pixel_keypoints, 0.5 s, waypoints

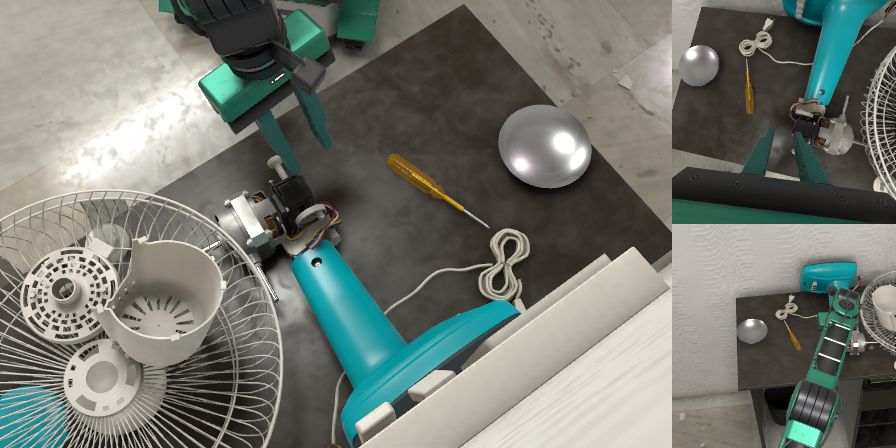R -35 -88 881, 24 46 85, -78 61 -11, 36. Camera 901, 0 -35 -94

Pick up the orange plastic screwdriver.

R537275544579355532552404522
